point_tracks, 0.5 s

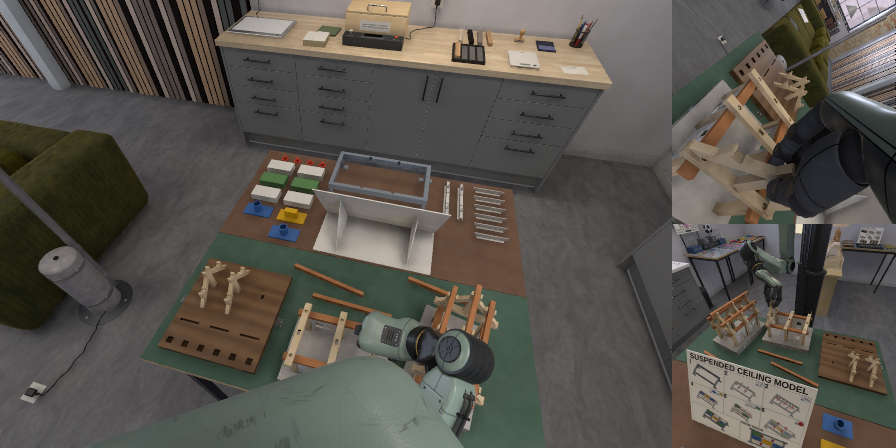R 95 269 751, 6 32 95, -95 -26 15, 7, tips 20 41 149, 31 66 150, 9 68 150, -13 51 68. Base. Head 72 50. Camera 948, 0 -65 -76
0: (380.0, 341.3, 0.638)
1: (382.2, 341.9, 0.749)
2: (370.9, 338.2, 0.753)
3: (0.020, 0.041, 0.149)
4: (0.031, 0.066, 0.150)
5: (0.009, 0.068, 0.150)
6: (-0.013, 0.051, 0.068)
base: (0.000, 0.000, 0.000)
head: (1.252, 0.869)

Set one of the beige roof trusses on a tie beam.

0: (379.9, 342.3, 0.640)
1: (381.9, 342.6, 0.752)
2: (371.1, 339.0, 0.756)
head: (1.249, 0.869)
